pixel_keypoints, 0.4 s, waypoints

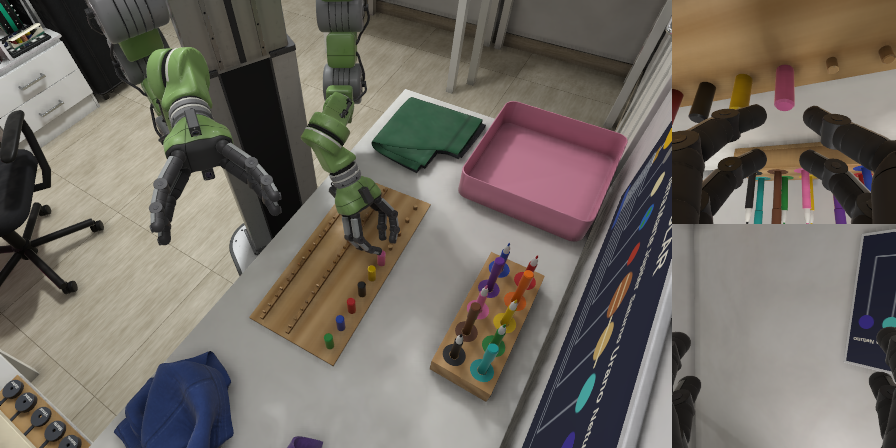R -152 -13 587, 34 85 -41, 93 -26 24, 126, tips 18 -74 147, 18 74 147, -18 74 147, -18 -74 147. L 92 37 954, 44 82 35, 75 -56 35, 25, tips 18 21 147, 18 -20 147, -18 -21 147, -18 20 147. Base. Camera 1634, -7 -60 -80

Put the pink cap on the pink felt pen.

R362378500r500500500 L517454506550516507531536505t500499500i500500500m500500500r500501500 B500500500
